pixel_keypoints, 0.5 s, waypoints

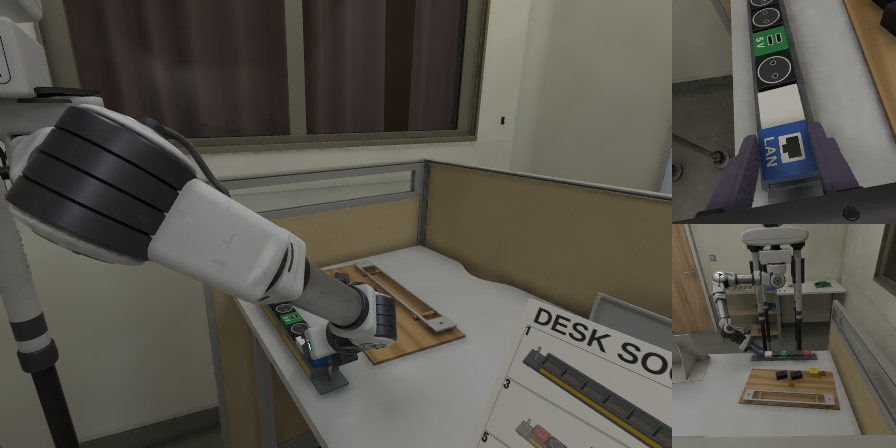R -31 228 693, -36 43 83, 88 -13 46, 41. Base. Camera 480, -1 -96 -29

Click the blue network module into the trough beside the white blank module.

R506678512470698513494687506 B500500500
